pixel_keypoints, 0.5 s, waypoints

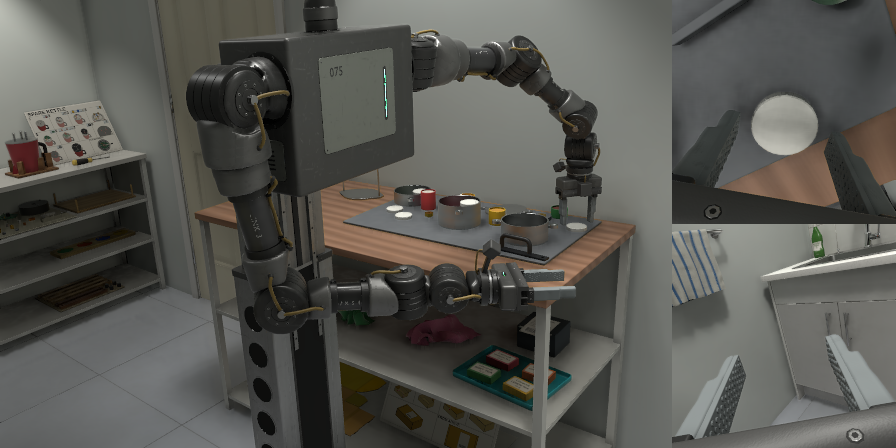R 416 109 1186, 100 -5 -8, -6 32 -94, 64. L 670 -14 1800, 7 95 32, 99 -10 9, 68. Base. Camera 1438, -7 -95 -32

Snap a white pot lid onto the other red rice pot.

R658591500718574500730602500 L739437504748498502727500504 B500500500
